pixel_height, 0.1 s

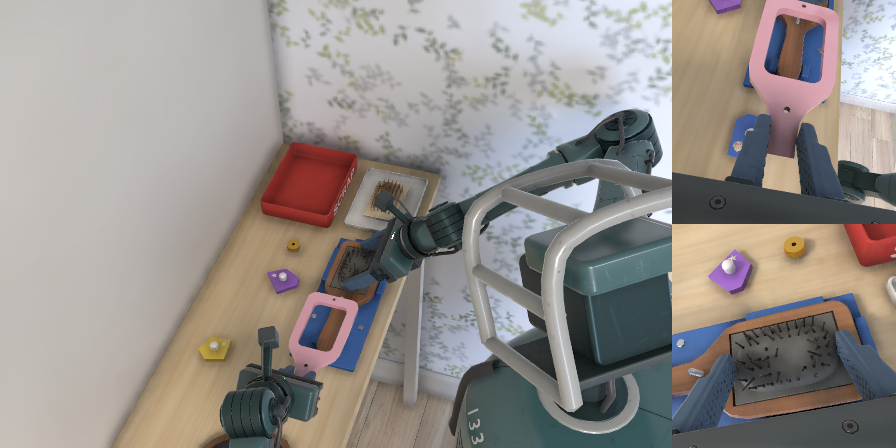R -3 1131 956, -67 70 23, 33 0 95, 83. L -100 1084 698, 23 68 70, 95 1 -32, 23. Base. Camera 1170, -3 73 68, 100 4 0

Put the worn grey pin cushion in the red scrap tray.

R359262042500500500499 L298375086500500500477
